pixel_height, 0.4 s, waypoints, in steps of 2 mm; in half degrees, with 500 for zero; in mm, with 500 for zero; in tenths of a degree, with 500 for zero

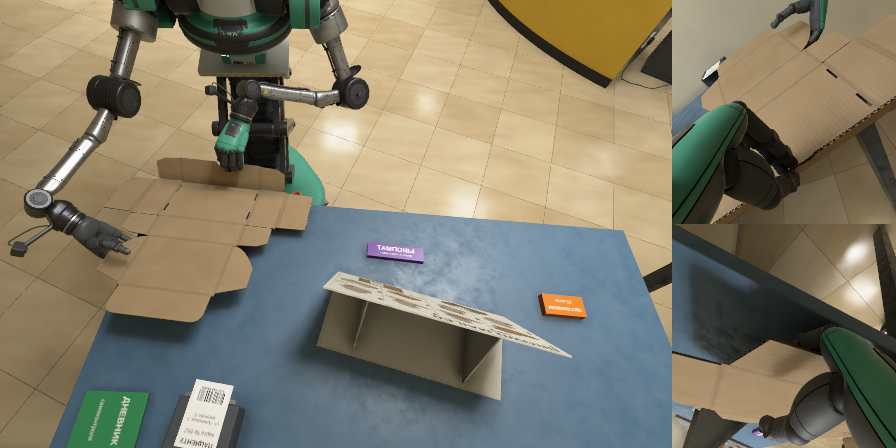R -447 777 369, 95 0 -33, 0 100 0, 60, tips 15 9 124, 21 84 125, 4 84 125, -13 85 122, -28 87 109. L -282 800 677, -17 96 -21, 25 25 94, 1, tips 14 -31 124, 19 -47 124, 4 -48 126, -12 -44 119, -28 -49 109. Base. Camera 1631, 4 85 52, 100 -4 0

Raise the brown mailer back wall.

R131258426500500500501t500499500i500500500m500500500r500500500l500500500 L225166415500500500511t500505500i500490501m500492501r499490501l500492500 B500500500
